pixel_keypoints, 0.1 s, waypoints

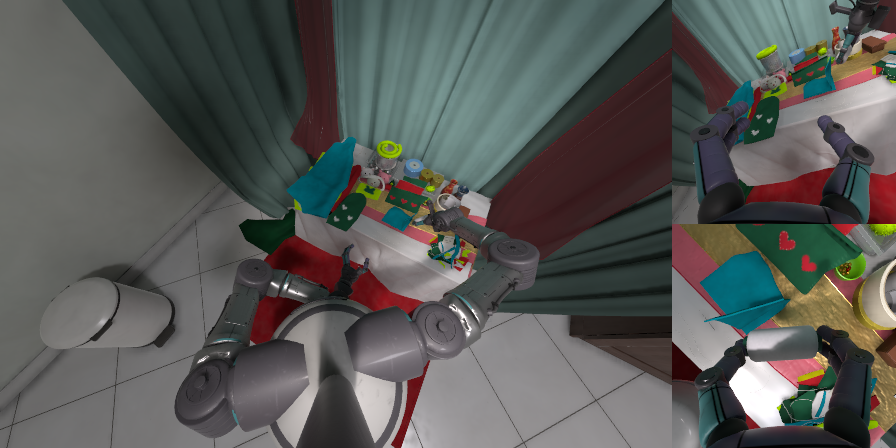R 326 -15 843, -8 0 100, 93 -36 8, 56, tips 0 -35 96, 8 32 97, -8 32 97. L 71 93 695, 41 -70 59, 76 62 21, 57, tips 0 34 96, 8 -34 96, -8 -34 97. Camera 823, 0 -47 -88

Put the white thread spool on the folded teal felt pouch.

R601491502577496502591487501t500523497i500482498m500482498 L507593500532555502511530499t500500500i500500500m500500500
